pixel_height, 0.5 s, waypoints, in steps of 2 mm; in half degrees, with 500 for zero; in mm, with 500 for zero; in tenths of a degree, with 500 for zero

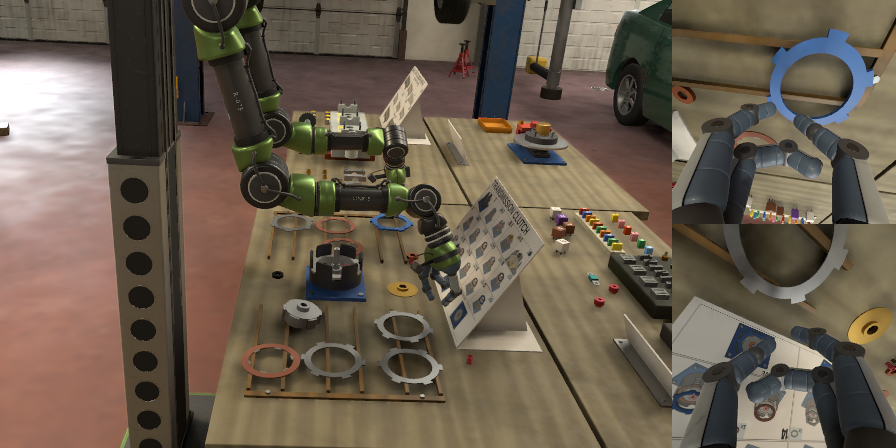R 279 758 1367, 9 98 18, -62 -9 78, 0, tips 0 -17 146, 12 16 147, -12 -21 97. L 231 762 1890, 18 98 -9, -1 9 100, 0, tips 0 19 146, 12 -17 147, -12 22 97. Base. Camera 1650, 2 40 92, 100 -5 0

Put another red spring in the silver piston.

R437295447501500500500t500500500i500500500m500500500 L397209446500500499501t500500500i500500500m500499499 B500500500
